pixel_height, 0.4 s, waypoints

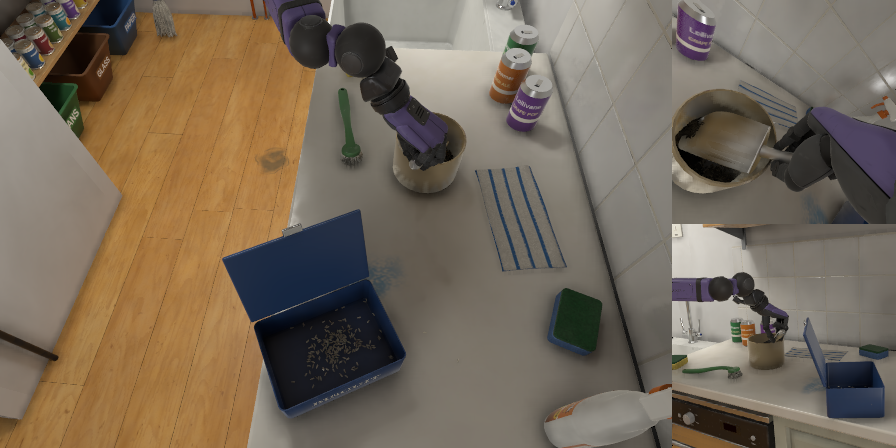R 140 594 511, 2 100 -5, 91 -3 -41, 9, tips 16 35 122, 24 59 122, 6 58 122, -8 29 64, -17 31 57. Base. Camera 710, -2 85 53, 100 3 0

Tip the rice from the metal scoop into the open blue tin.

R414163114500500500491t501520492i498491498m500492496r500500499l501500501 B500500500
